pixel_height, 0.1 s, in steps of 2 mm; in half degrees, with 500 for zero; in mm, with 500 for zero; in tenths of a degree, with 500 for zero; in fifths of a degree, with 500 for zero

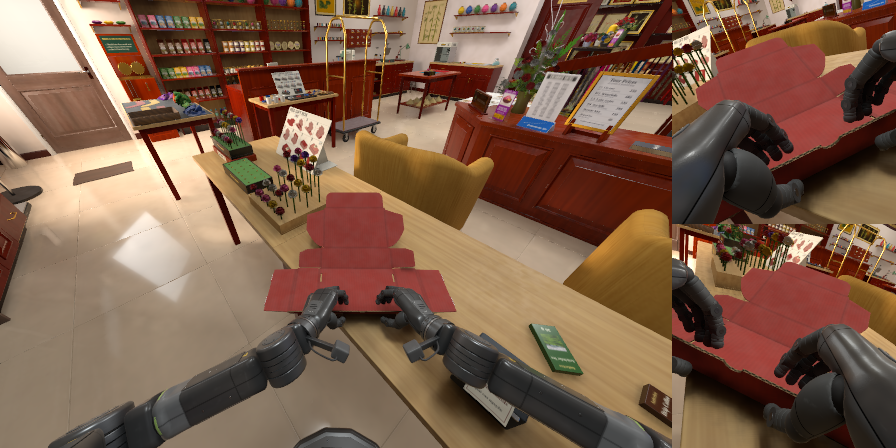R 121 544 304, -44 84 31, -10 -39 92, 29, tips 15 25 124, 21 68 125, 4 69 125, -12 70 122, -27 71 109. L 16 545 304, 45 84 30, -11 39 -92, 28, tips 15 -25 124, 21 -69 125, 4 -69 125, -12 -69 121, -27 -71 110. Base. Head 2 38. Camera 1400, 0 64 77, 100 0 0

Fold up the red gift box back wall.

R382309428500500500491t500504500i500496500m500495500r500494500l500495500 L342309428500500500491t500495500i500504500m500505500r500504500l500505500 B500500500
